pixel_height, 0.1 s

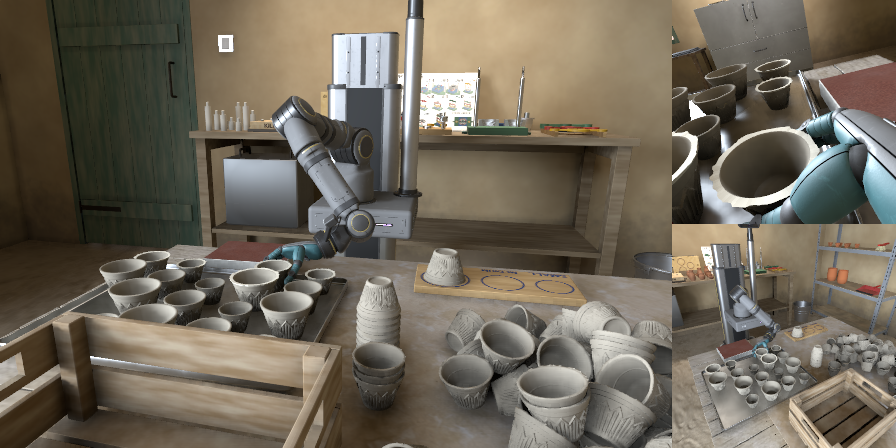R -129 350 916, -49 53 -69, -82 0 58, 64, tips 13 0 105, 18 78 106, 3 77 105. Base. Camera 379, 0 25 97, 100 0 0

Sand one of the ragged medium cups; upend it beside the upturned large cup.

R273275030500500500494t500503500i500497500m500495500 B500500500
